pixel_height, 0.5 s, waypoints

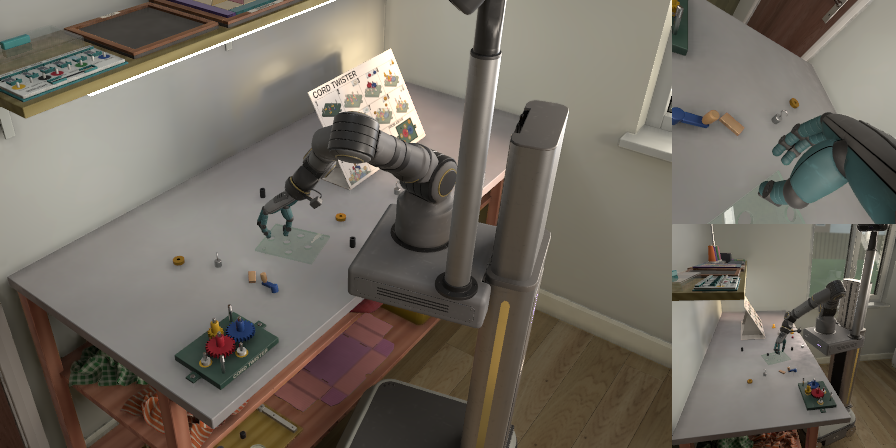R -141 1021 1452, 0 100 -1, -100 0 -5, 29, tips 12 18 105, 20 60 106, 5 60 105. Base. Camera 1110, 0 57 82, 100 0 0

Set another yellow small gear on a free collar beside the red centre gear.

R318194085501518499500t500500500i500500500m500500500 B500500500
